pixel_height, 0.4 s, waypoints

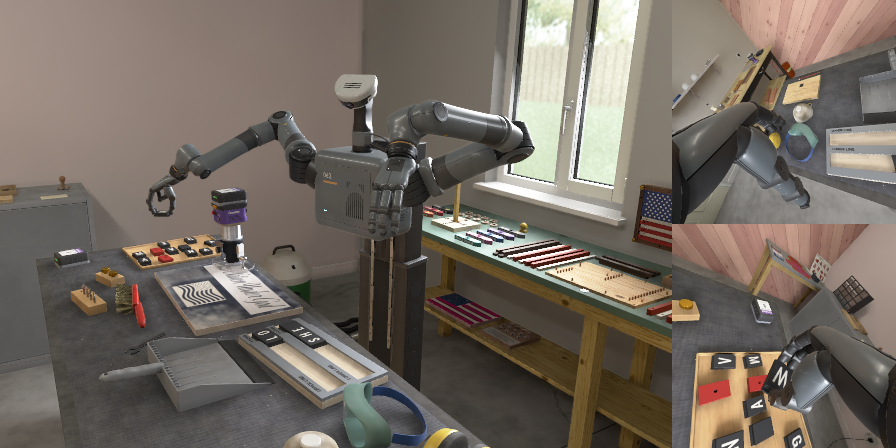R -615 499 1980, -1 100 1, -99 -1 12, 42, tips 16 17 123, 26 76 124, 6 76 124, -13 42 57. L 107 316 1173, 0 100 -1, 33 1 94, 96, tips 17 13 122, 29 -106 123, 6 -107 125, -18 -107 121. Base. Camera 674, 0 27 96, 100 -1 0

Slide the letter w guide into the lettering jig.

R156213191500416498486t501514498i500494499m500494498r500499500 L384220358 B500500500
